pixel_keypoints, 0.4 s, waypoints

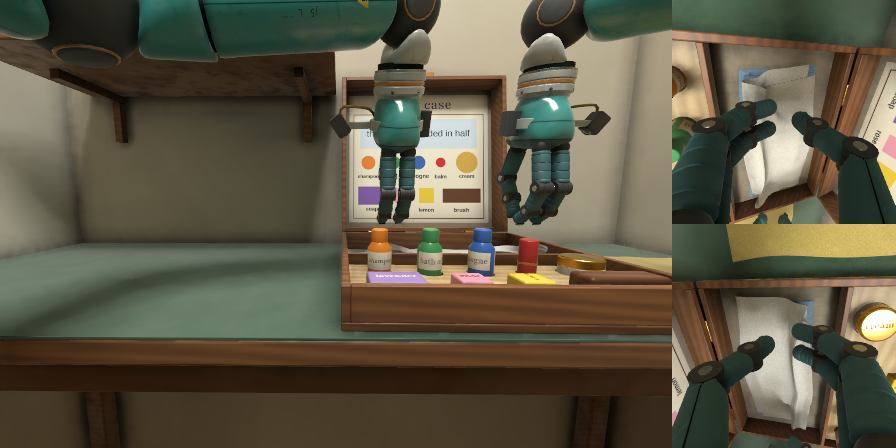R 264 -19 391, 1 96 29, 0 29 -96, 16, tips 0 -17 145, 12 15 147, -12 16 146. L 77 -22 399, 1 90 44, 1 -44 90, 14, tips 0 16 145, 12 -15 147, -12 -15 146. Base. Head 0 7. Camera 116, 0 -99 -12

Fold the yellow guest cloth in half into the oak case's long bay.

R691364559670486543683493561t500502501i500499501m500498501 L551374565544489545546499562t500499500i500501500m500501500 B500500500 E500500
